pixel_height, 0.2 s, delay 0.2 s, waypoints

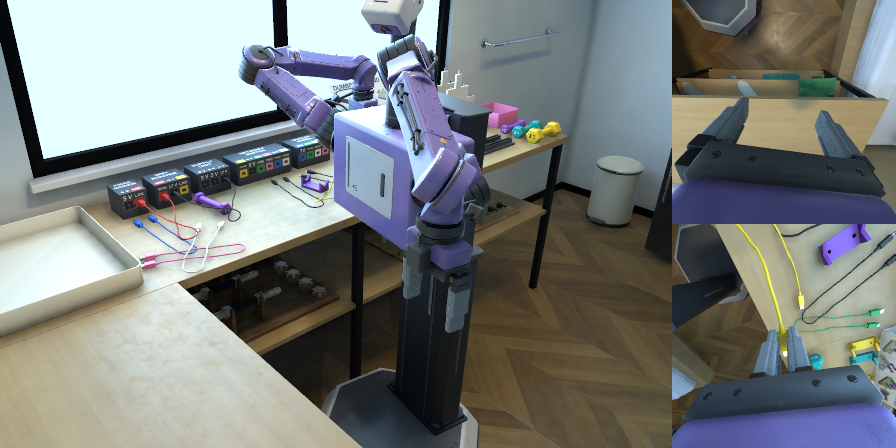R 89 585 1793, 4 100 4, -52 -1 86, 15. L 152 523 763, 0 100 0, 51 0 -86, 94. Base. Camera 801, 0 45 89, 100 0 0

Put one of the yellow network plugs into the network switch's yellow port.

R337124247499438500485 L431304278 B500500499
